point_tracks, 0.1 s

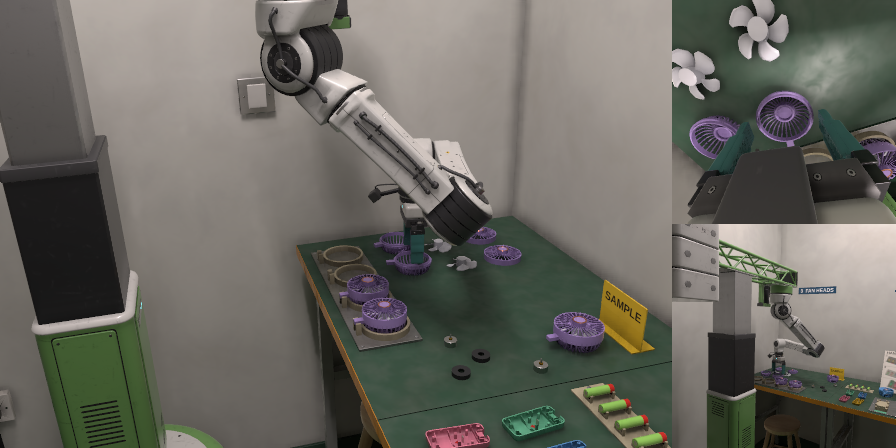R 180 57 1476, 4 92 38, 4 38 -93, 94. Base. Camera 672, -4 -93 -38
0: (412.6, 199.2, 1.431)
1: (408.6, 237.8, 1.529)
2: (416.4, 258.0, 1.424)
base: (0.000, 0.000, 0.000)

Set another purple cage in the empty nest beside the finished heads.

0: (412.3, 200.6, 1.432)
1: (408.4, 239.1, 1.530)
2: (416.1, 259.3, 1.424)
